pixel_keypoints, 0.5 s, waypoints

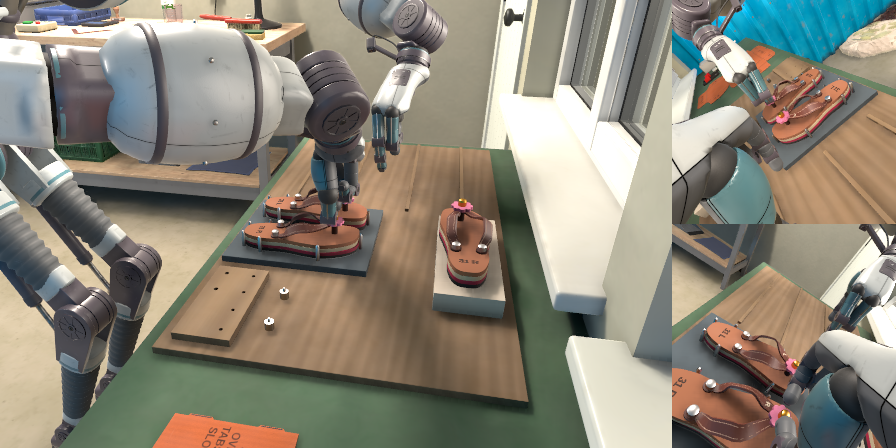R 0 -13 848, 0 88 47, 26 -45 85, 6, tips 24 40 133, 26 77 135, 9 54 91. L 103 -137 1035, 0 89 46, 35 -43 83, 47, tips 21 -12 154, 21 -104 155, 9 -54 93. Base. Camera 464, 0 -88 -47

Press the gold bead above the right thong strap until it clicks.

R499370494497482497501474492t500500500i500499500m500500501 L554303500556385502546404498t500500500i501500500m500500500 B500500500
